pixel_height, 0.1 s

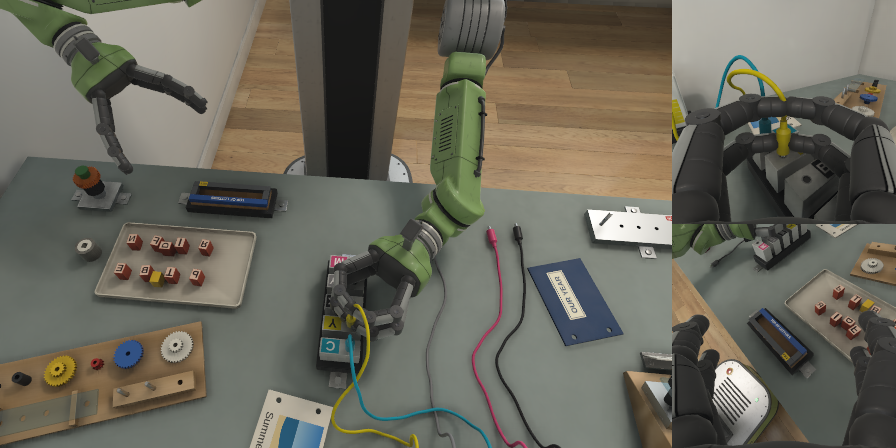R -270 474 480, 65 57 -50, -69 18 -70, 126, tips 18 -74 147, 18 74 147, -18 74 147, -18 -74 147. L 11 538 204, -67 -3 -75, -75 1 67, 0, tips 19 6 129, 18 -3 129, -18 -11 130, -18 11 131. Base. Camera 625, 0 84 55, 100 1 0

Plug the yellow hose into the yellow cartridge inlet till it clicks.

R161132151500500500500 L348318080502500499501t500480484i500529473m500531473r500469473 B500500500
